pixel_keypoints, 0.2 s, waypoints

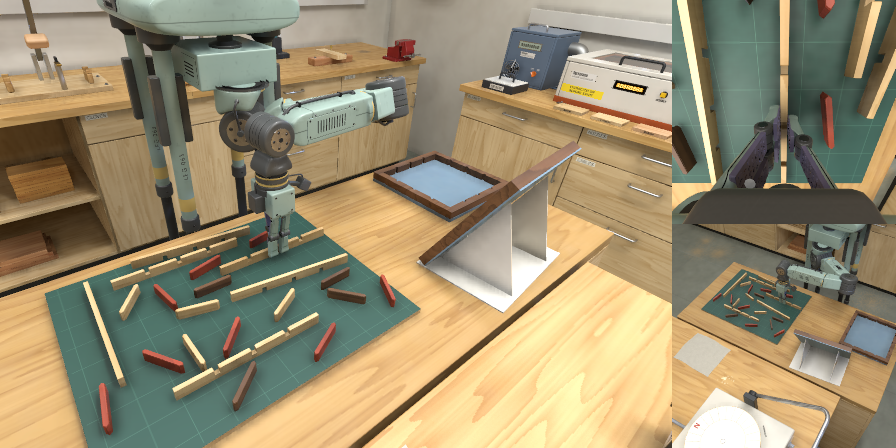R -128 44 863, -4 84 55, -61 -45 65, 8. Base. Camera 548, 4 -84 -55

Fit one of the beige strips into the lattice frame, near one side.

R437442488443521492438514486 B500500500
